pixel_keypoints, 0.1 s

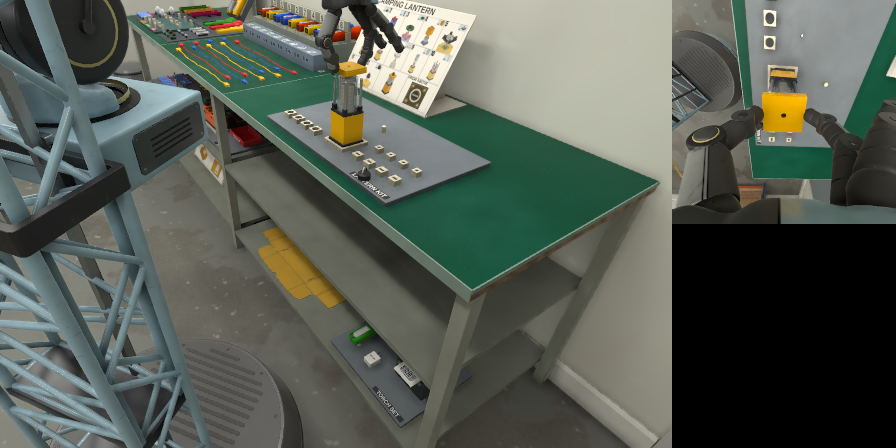R 29 -373 955, 1 80 60, 82 -35 46, 54, tips 0 -40 176, 30 125 157, 0 38 181, -30 126 155. Camera 1288, 2 -80 -60

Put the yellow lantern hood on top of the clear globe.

R512170503501261506521255499t500506499i500503497m500489498r500500500
